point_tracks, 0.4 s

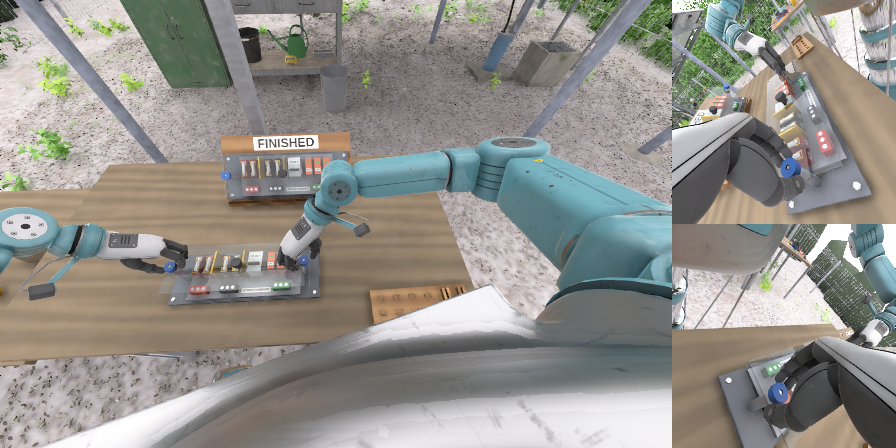R -77 87 539, 0 55 83, -86 43 -29, 31, tips 15 23 124, 21 69 126, 4 70 125. L -394 99 531, 0 54 84, -93 31 -20, 26, tips 18 -27 123, 21 -68 124, 4 -67 125. Base. Head -18 57. Camera 587, 0 -55 -84
0: (295.7, 233.5, 0.439)
1: (312.2, 254.1, 0.546)
2: (293.1, 264.1, 0.531)
3: (0.015, 0.023, 0.124)
4: (0.021, 0.069, 0.126)
5: (0.004, 0.070, 0.125)
10: (130.1, 240.9, 0.431)
11: (158.5, 268.2, 0.527)
12: (179.3, 261.6, 0.536)
13: (0.018, -0.027, 0.123)
14: (0.021, -0.068, 0.124)
15: (0.004, -0.067, 0.125)
base: (0.000, 0.000, 0.000)
head: (-0.313, 0.993)

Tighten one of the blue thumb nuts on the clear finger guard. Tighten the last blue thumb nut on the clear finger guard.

0: (296.1, 233.7, 0.440)
1: (307.5, 256.8, 0.544)
2: (299.1, 261.3, 0.537)
3: (0.015, 0.032, 0.125)
4: (0.021, 0.058, 0.126)
5: (0.004, 0.059, 0.126)
10: (129.6, 241.7, 0.429)
11: (159.7, 268.5, 0.526)
12: (177.7, 262.7, 0.534)
13: (0.014, -0.024, 0.124)
14: (0.021, -0.059, 0.126)
15: (0.004, -0.058, 0.126)
